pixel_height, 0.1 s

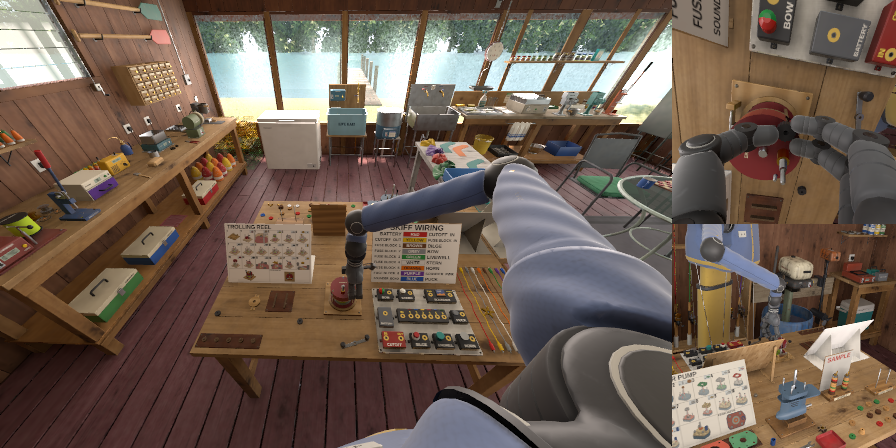R 70 831 565, 0 100 0, 8 0 -100, 13, tips 0 -18 158, 15 17 160, -15 18 160. Base. Camera 936, 0 63 77, 100 0 0

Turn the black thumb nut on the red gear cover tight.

R352289105500548500487t500502499i500499499m500498499 B500500500
